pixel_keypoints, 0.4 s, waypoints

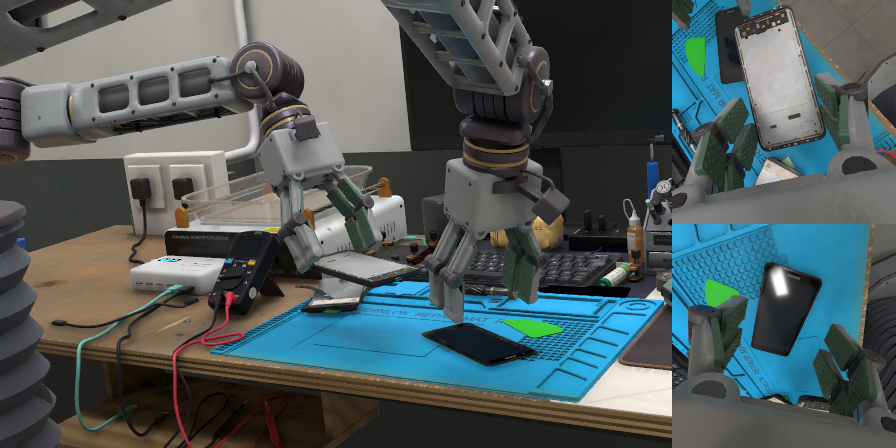R 156 72 992, -1 90 43, -90 18 -40, 80. L 1 25 1100, 37 89 -25, -83 20 -52, 70. Camera 1112, -11 -97 -21

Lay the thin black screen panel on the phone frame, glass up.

R660515513688650513611681513 L463397500471541502528520498
